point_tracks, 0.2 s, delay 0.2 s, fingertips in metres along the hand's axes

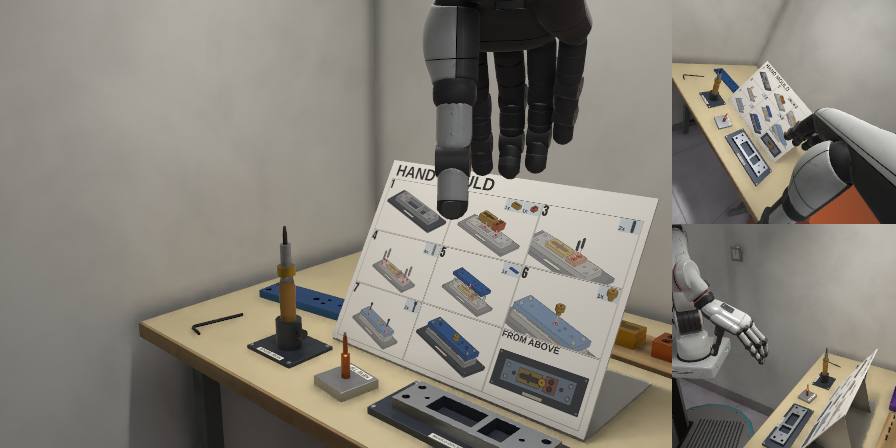R 114 -41 571, 2 96 26, 37 -25 89, 136, tips 21 -15 175, 30 148 177, 6 149 178, -18 150 173, -40 147 146. Base. Camera 466, -2 -96 -26
0: (478.9, 20.3, 0.540)
1: (452.8, 192.9, 0.501)
2: (490.6, 156.7, 0.641)
3 thumb: (0.021, -0.015, 0.175)
4 index: (0.030, 0.148, 0.177)
5 middle: (0.006, 0.149, 0.178)
6 ring: (-0.018, 0.150, 0.173)
7 little: (-0.040, 0.147, 0.146)
base: (0.000, 0.000, 0.000)

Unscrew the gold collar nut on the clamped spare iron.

0: (480.2, 20.0, 0.537)
1: (453.9, 193.7, 0.499)
2: (491.5, 156.8, 0.638)
base: (0.010, 0.004, 0.000)
